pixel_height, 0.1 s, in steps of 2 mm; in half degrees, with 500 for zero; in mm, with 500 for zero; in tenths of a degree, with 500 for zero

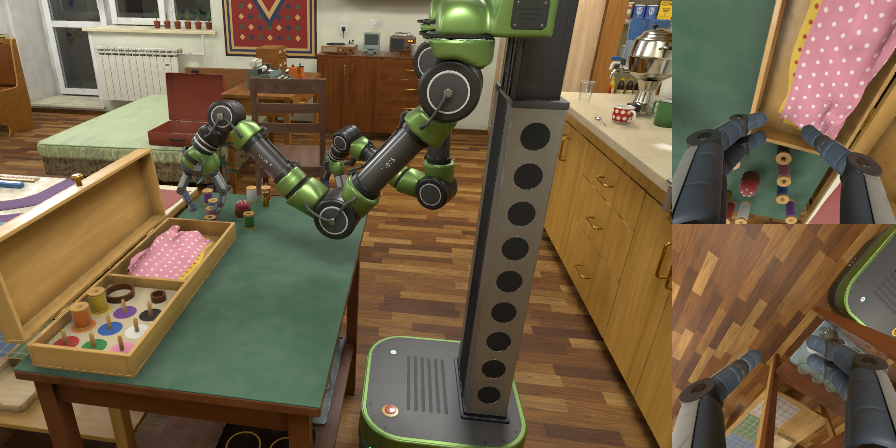R 2 662 1685, 0 100 0, 56 1 -83, 50, tips 0 -34 146, 12 32 147, -12 33 147. L -321 489 1164, 0 100 -1, -100 -1 -7, 37, tips 0 28 146, 12 -27 146, -12 -26 147. Base. Camera 1371, 1 42 91, 100 -1 0

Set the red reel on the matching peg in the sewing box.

R333194355500500500501t500500500i500500500m500500500 L217196440501512499501t500500500i500500500m500500500 B500500500
